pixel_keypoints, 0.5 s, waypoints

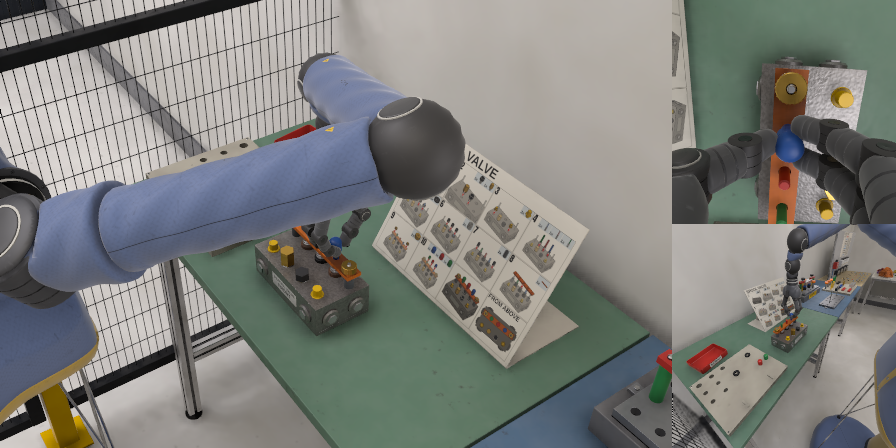R 4 33 1617, 0 77 63, -83 36 -43, 10, tips 0 -16 175, 15 15 177, -15 18 177. Base. Camera 1174, 0 -78 -63

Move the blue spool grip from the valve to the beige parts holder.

R501429487505502486497508489t500529484i500476489m500475489 B500500500
